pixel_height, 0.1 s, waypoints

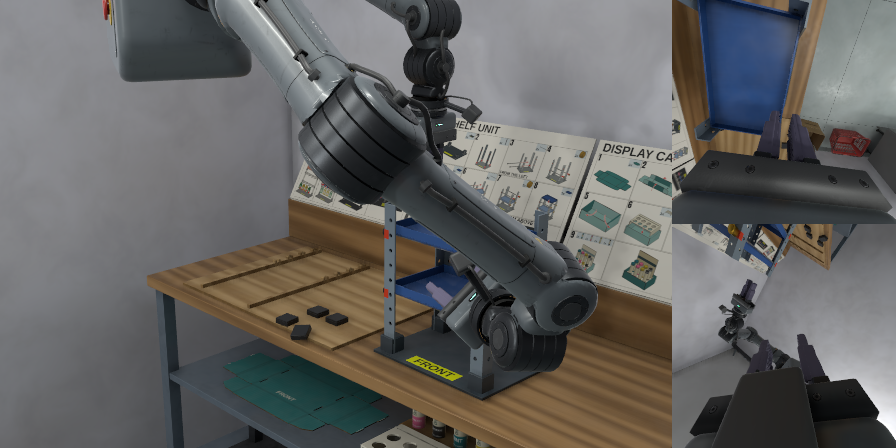R 148 414 1127, -30 0 95, -70 68 -22, 38. L 161 387 1560, 2 100 1, -75 2 -66, 16. Base. Camera 754, 0 28 96, 100 1 0

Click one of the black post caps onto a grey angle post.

R449280339500500499500 L414184361501489497532 B500500500
